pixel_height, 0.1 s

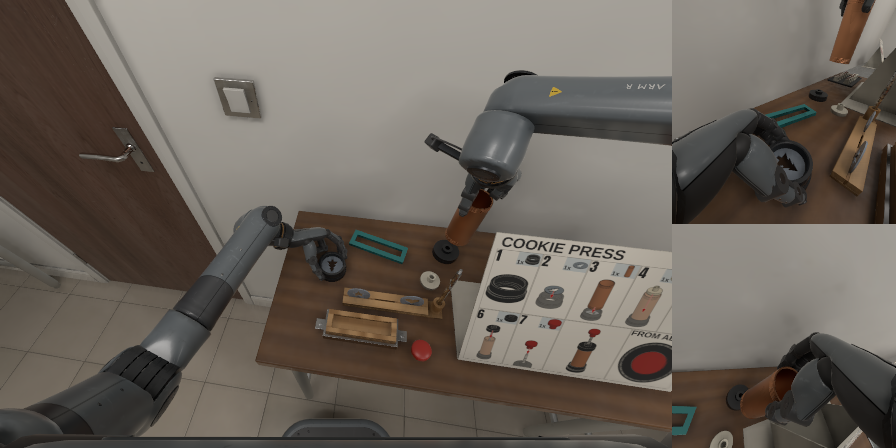R 277 450 403, 1 100 0, 75 -1 66, 46, tips 17 11 124, 26 72 125, 6 75 125, -13 42 57. L -9 676 391, 51 75 -43, -65 1 -76, 63, tips 17 -1 124, 26 -79 125, 6 -83 125, -13 -42 57. Base. Head 0 53. Camera 698, 0 79 61, 100 0 0

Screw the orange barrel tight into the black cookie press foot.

R446204241500493500485t502523497i499488497m500488497r500499500 L331262021500500500485t500479500i499510499m500510498r500501500 B500500500
